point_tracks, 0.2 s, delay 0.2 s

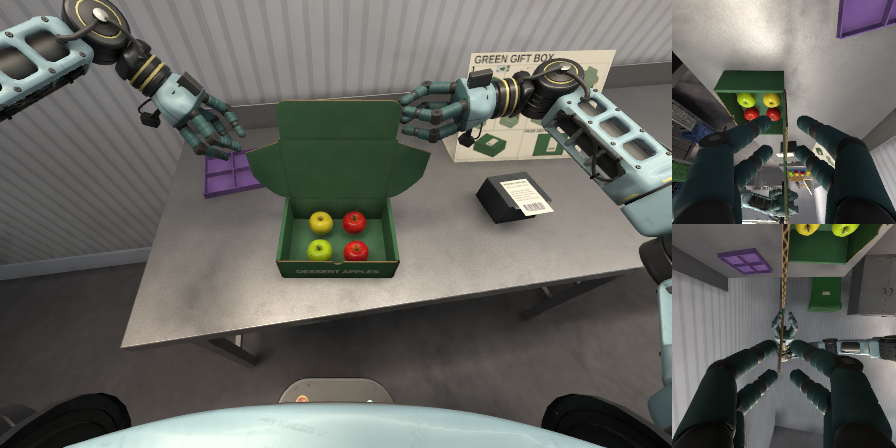R 129 -193 452, -98 11 17, 0 84 -54, 13, tips 19 -15 131, 19 14 130, -19 14 130, -19 -15 131. L -207 -159 498, 56 48 68, 0 -81 58, 25, tips 19 21 131, 19 -21 131, -19 -20 131, -19 20 131. Base. Head 0 54. Camera 560, 0 -58 -81
0: (480.3, 101.4, 0.431)
1: (406.2, 108.9, 0.461)
2: (409.1, 120.3, 0.443)
3: (0.019, -0.015, 0.131)
4: (0.019, 0.014, 0.130)
5: (-0.019, 0.014, 0.130)
6: (-0.019, -0.015, 0.131)
10: (168.3, 90.8, 0.417)
11: (232.3, 134.7, 0.511)
12: (226.7, 149.2, 0.485)
13: (0.019, 0.021, 0.131)
14: (0.019, -0.021, 0.131)
15: (-0.019, -0.020, 0.131)
16: (-0.019, 0.020, 0.131)
base: (0.000, 0.000, 0.000)
head: (0.002, 0.943)

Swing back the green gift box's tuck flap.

0: (464.6, 104.4, 0.436)
1: (392.6, 113.1, 0.463)
2: (394.2, 121.1, 0.451)
3: (0.019, -0.010, 0.131)
4: (0.019, 0.010, 0.131)
5: (-0.019, 0.010, 0.131)
6: (-0.019, -0.010, 0.132)
10: (168.3, 90.7, 0.417)
11: (232.2, 134.6, 0.512)
12: (226.6, 149.3, 0.485)
15: (-0.019, -0.021, 0.131)
16: (-0.019, 0.021, 0.131)
